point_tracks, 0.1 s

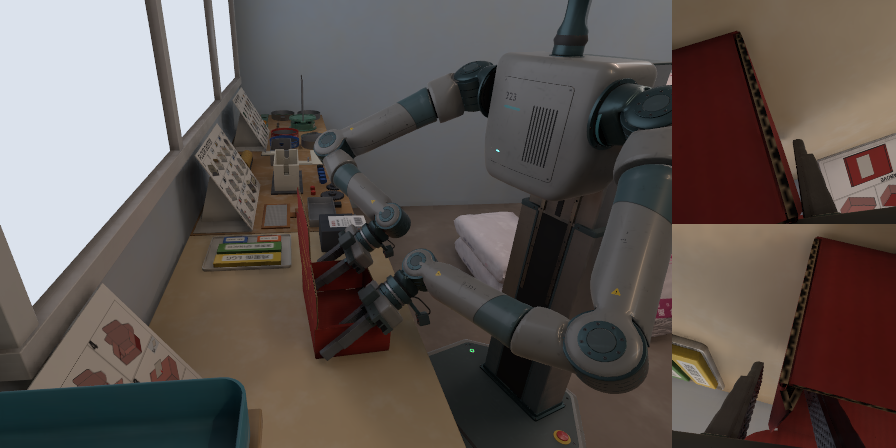R -62 143 1071, -78 59 22, 18 55 -82, 47. L -20 259 862, -77 64 4, 16 26 -95, 22. Base. Camera 644, 1 -89 -45
0: (347.7, 251.8, 1.044)
1: (309.6, 270.0, 1.098)
2: (312.9, 286.9, 1.044)
10: (370.2, 311.2, 0.858)
11: (327.1, 353.0, 0.842)
12: (324.2, 342.1, 0.882)
base: (0.000, 0.000, 0.000)

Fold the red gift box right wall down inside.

0: (347.0, 252.3, 1.045)
1: (309.6, 273.2, 1.090)
2: (311.6, 283.8, 1.056)
10: (370.4, 313.0, 0.863)
11: (327.1, 354.0, 0.846)
12: (324.2, 343.7, 0.884)
